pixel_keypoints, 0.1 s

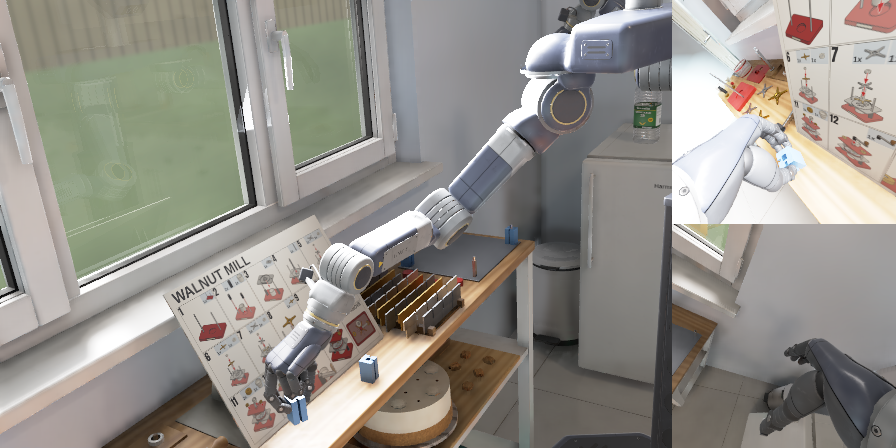R 605 -413 1846, 10 94 33, -65 -19 74, 96, tips 15 -12 123, 21 106 124, 4 106 125, -13 107 122, -28 104 102. L -68 290 1093, 10 94 33, 87 -24 43, 21, tips 16 -29 124, 23 -65 125, 6 -64 125, -10 -41 57, -21 -41 52. Base. Camera 706, -10 -94 -33

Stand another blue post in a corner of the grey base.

R714212500732279500696278500 L459623528475714523461721530t501487496i499506498m500506498r500500500l501500500 B500500500
